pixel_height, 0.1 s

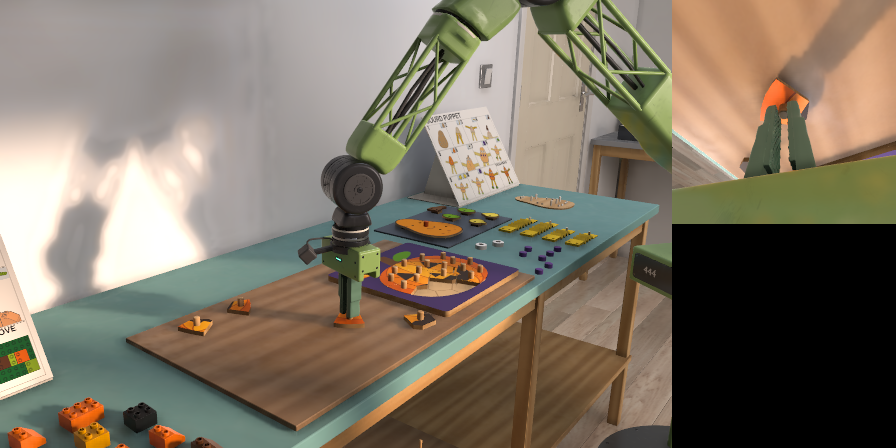R 25 476 1061, 0 100 0, -57 0 82, 10. Base. Camera 497, 0 28 96, 100 0 0

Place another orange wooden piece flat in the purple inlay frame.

R348313027500500500497 B500500500
